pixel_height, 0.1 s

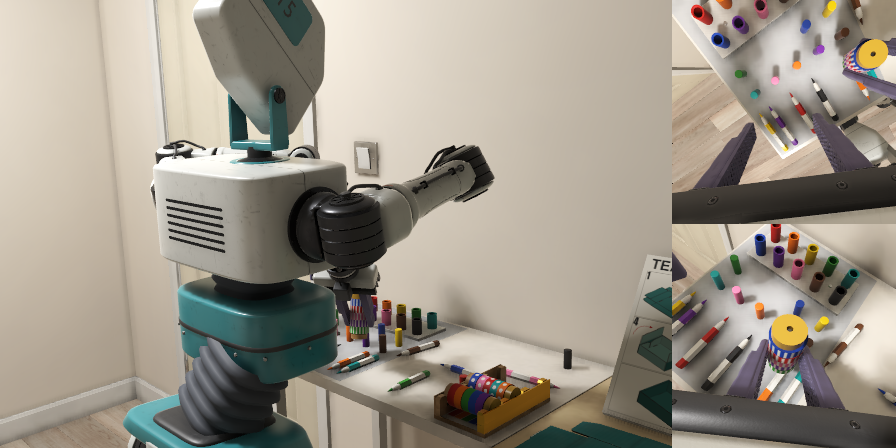R 29 532 1568, 17 82 55, 95 0 -31, 41. L -78 447 1684, 0 100 -1, 29 -1 -96, 80. Base. Camera 618, -1 20 98, 100 4 0

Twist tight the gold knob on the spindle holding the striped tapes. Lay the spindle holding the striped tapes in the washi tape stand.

R367318092490515504494 L309269171500500500500 B500500500
